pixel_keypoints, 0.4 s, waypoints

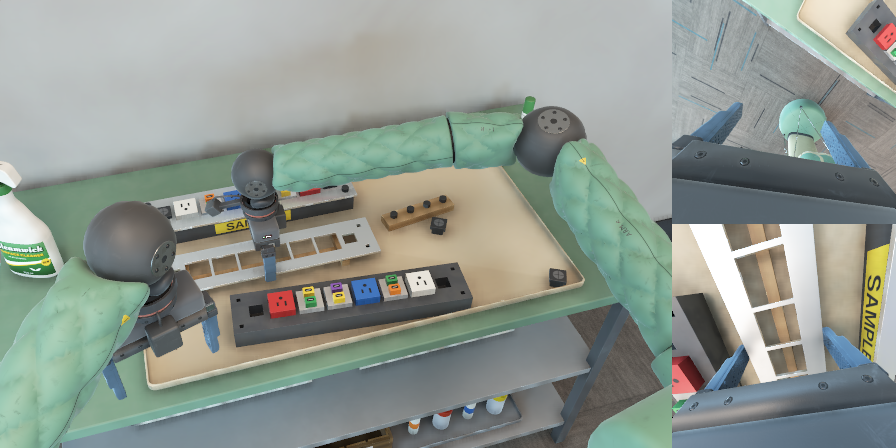R -141 61 1314, -1 72 70, -28 -67 69, 100. L -206 169 811, -1 71 70, 83 -38 40, 110. Camera 1004, 1 -71 -70

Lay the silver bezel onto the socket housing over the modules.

R439453451448554457436495452 L312613499379670499279745499
